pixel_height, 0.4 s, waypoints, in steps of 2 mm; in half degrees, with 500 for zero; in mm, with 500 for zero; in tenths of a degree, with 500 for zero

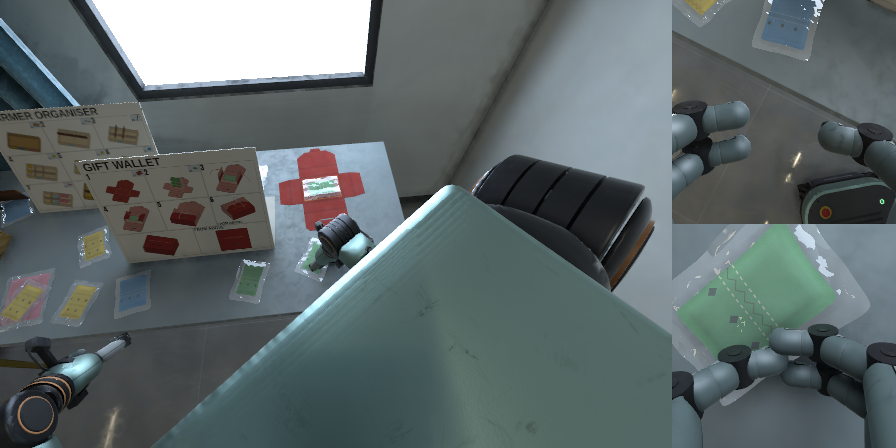R -25 759 315, -14 98 15, 84 4 54, 0, tips 0 -6 130, 12 0 130, -12 5 130. L -468 614 69, -29 82 49, 86 0 51, 40, tips 0 29 130, 12 -28 131, -12 -28 131. Base. Camera 1548, 0 86 50, 100 0 0

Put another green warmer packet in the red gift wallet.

R321256412496474510500t500502498i500498499m500498499 L100348467500500500501t500500500i500500500m500500500 B500500500
